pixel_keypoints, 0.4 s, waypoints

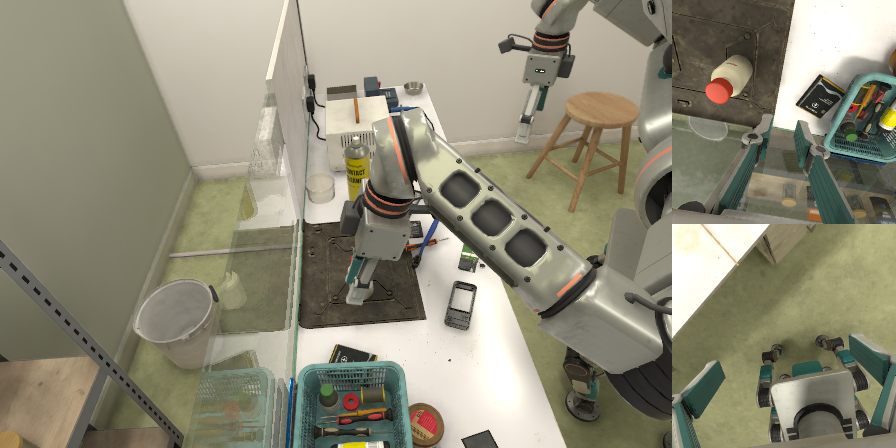R 442 -225 948, 10 72 68, 51 -63 59, 144. L 31 98 666, -19 71 68, 1 69 -72, 29. Camera 669, -10 -72 -69

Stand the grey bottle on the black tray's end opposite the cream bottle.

R703276500682381497699326502 L505640356495737371495689379
